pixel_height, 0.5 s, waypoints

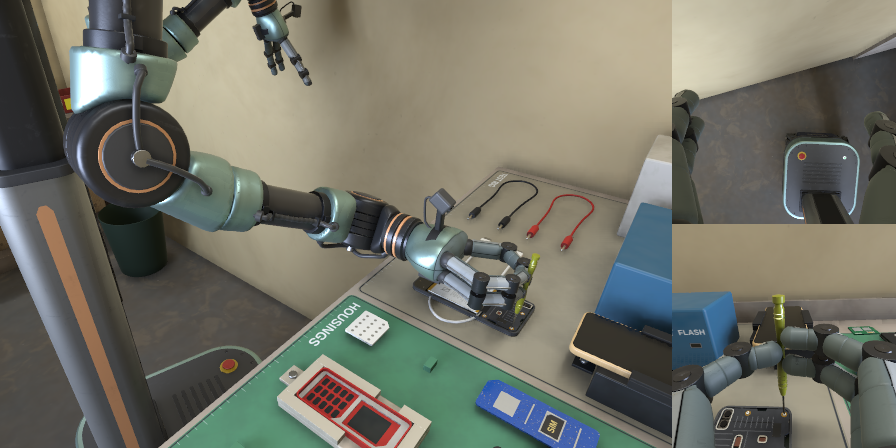R 221 319 402, 79 1 -61, -61 -2 -79, 0, tips 0 -10 130, 12 6 131, -12 6 131. L -106 238 1104, 31 93 21, 55 0 -84, 126, tips 0 75 145, 12 -74 147, -12 -74 147. Base. Camera 398, 0 51 86, 100 0 0

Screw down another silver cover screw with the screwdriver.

R527283081500533500500t500516492i500482485m500481481 L290072160 B500500500
